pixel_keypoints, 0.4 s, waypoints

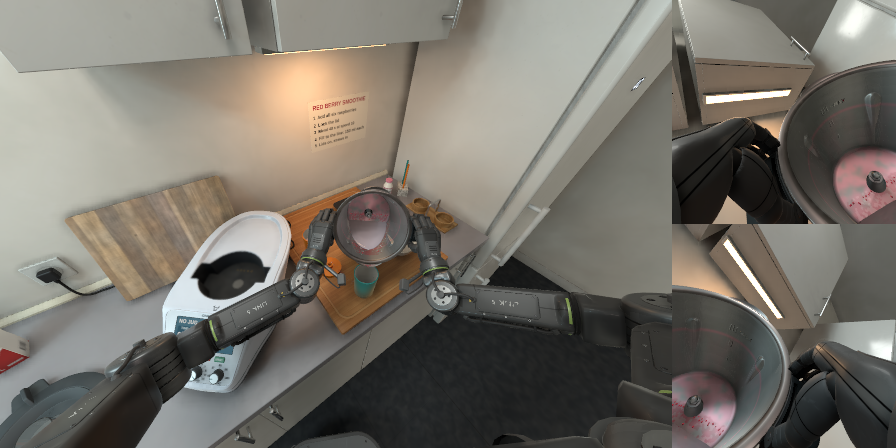R 206 17 629, -16 -31 94, 5 -95 -31, 59, tips 7 3 104, 13 74 105, 3 74 106, -11 73 102, -24 72 92. L -4 4 642, 31 -28 91, -2 95 30, 59, tips 6 -2 104, 13 -74 105, 3 -74 105, -11 -73 102, -23 -74 92. Base. Head -7 43. Camera 705, 0 -73 -69

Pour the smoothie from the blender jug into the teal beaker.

R593539496568524492571493494t508541492i504482499m501491499r500495500l500500499 L484526496499517493500486494t509458491i504520499m501508499r500503500l500501501 B500500500 E501500
